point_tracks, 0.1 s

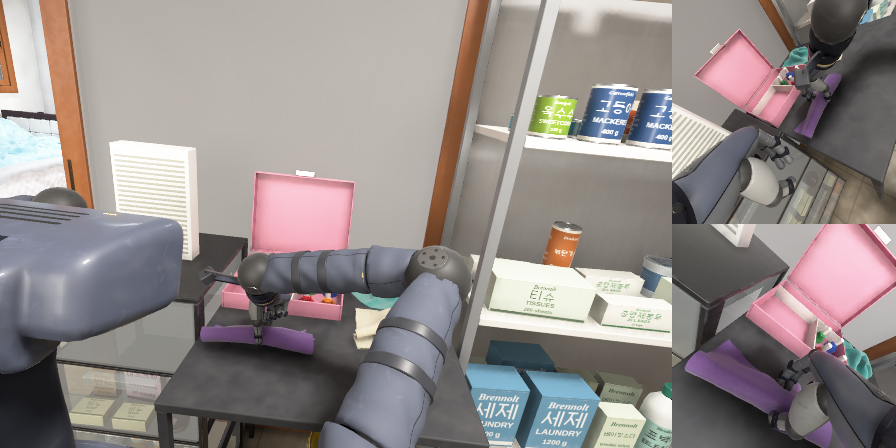R -164 236 826, -9 94 33, 7 -32 94, 31, tips 14 18 124, 24 63 126, 7 65 124, -10 41 57, -21 41 52. L -370 144 708, -9 94 33, -56 22 -80, 16, tips 15 -31 124, 24 -62 125, 7 -62 125, -10 -40 66, -21 -39 60. Base. Camera 545, 9 -94 -33
0: (262.7, 281.3, 0.786)
1: (258.3, 336.3, 0.802)
2: (264.1, 322.8, 0.849)
3: (0.014, 0.018, 0.124)
4: (0.024, 0.063, 0.126)
5: (0.007, 0.065, 0.124)
6: (-0.010, 0.041, 0.057)
7: (-0.021, 0.041, 0.052)
10: (135.7, 240.4, 0.669)
11: (131.3, 302.4, 0.694)
12: (149.9, 295.1, 0.723)
13: (0.015, -0.031, 0.124)
14: (0.024, -0.062, 0.125)
15: (0.007, -0.062, 0.125)
16: (-0.010, -0.040, 0.066)
17: (-0.021, -0.039, 0.060)
base: (0.000, 0.000, 0.000)

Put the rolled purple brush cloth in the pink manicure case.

0: (262.9, 275.8, 0.782)
1: (259.3, 329.2, 0.805)
2: (263.4, 319.8, 0.838)
3: (0.017, 0.041, 0.119)
4: (0.022, 0.051, 0.122)
5: (0.006, 0.056, 0.121)
6: (-0.010, 0.042, 0.056)
10: (135.6, 240.3, 0.669)
11: (131.2, 302.3, 0.694)
12: (149.8, 295.0, 0.723)
15: (0.006, -0.063, 0.125)
